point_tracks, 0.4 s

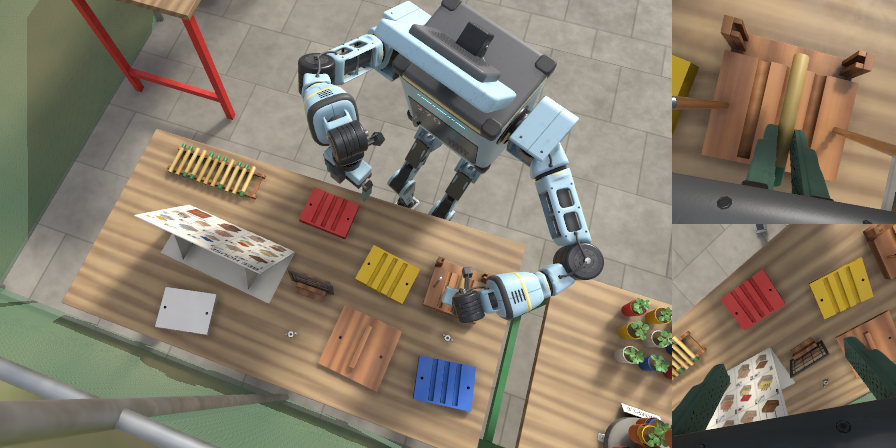R 30 -108 1199, 3 33 94, 73 64 -25, 110. L 374 218 1439, 14 1 99, 94 32 -13, 14. Base. Camera 1540, -3 -33 -94
0: (346.7, 158.6, 1.086)
1: (328.4, 164.8, 1.215)
2: (366.1, 196.4, 1.183)
10: (462.9, 300.6, 1.320)
11: (463.2, 296.7, 1.436)
12: (452.4, 292.9, 1.441)
base: (0.000, 0.000, 0.000)

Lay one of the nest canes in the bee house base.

0: (346.7, 158.7, 1.086)
1: (328.3, 164.9, 1.215)
2: (366.1, 196.4, 1.183)
10: (462.2, 300.9, 1.328)
11: (460.4, 296.2, 1.446)
12: (454.0, 293.9, 1.449)
